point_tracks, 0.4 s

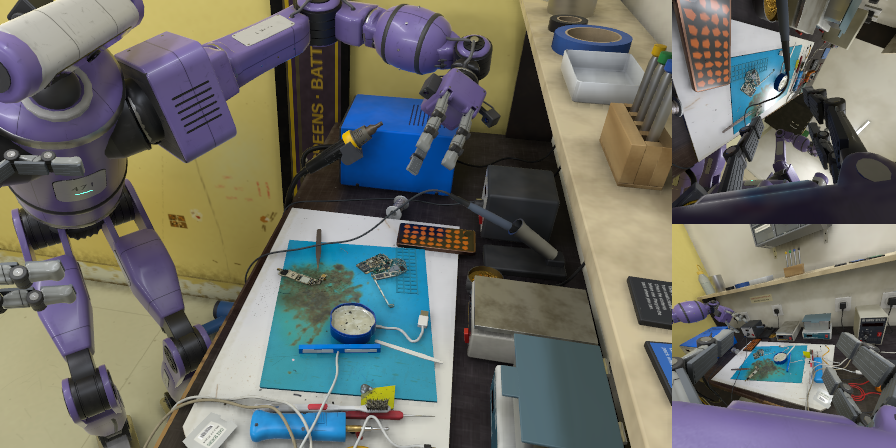R -271 -3 572, 97 -1 23, 13 86 -50, 128. L 159 -118 961, -42 82 -39, 38 -24 -90, 64. Camera 1386, 0 -82 -58
0: (-55.4, 221.3, 0.544)
1: (82.6, 163.1, 0.609)
2: (67.4, 284.8, 0.535)
10: (449.0, 105.5, 1.008)
11: (438.8, 147.1, 0.923)
12: (413.5, 163.7, 0.998)

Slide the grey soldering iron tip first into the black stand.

done
